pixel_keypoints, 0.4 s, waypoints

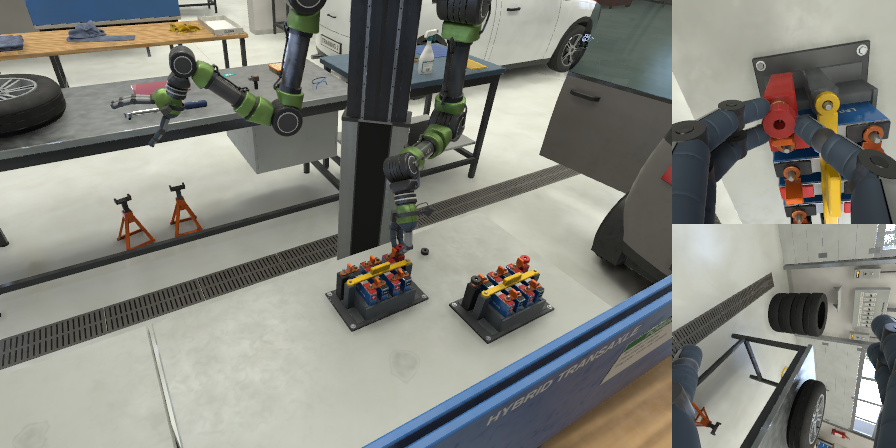R -593 -297 1247, -85 53 4, -42 -62 -66, 126, tips 0 -75 146, 12 74 147, -12 74 147. L 188 66 1227, -3 79 61, 25 59 -76, 17, tips 0 16 145, 12 -19 146, -12 -17 146. Base. Camera 911, 3 -80 -60

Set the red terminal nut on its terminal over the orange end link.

R334317500i500500500m500500500 L568483501563536505563529496t500489496i500510497m500510497 B500500500
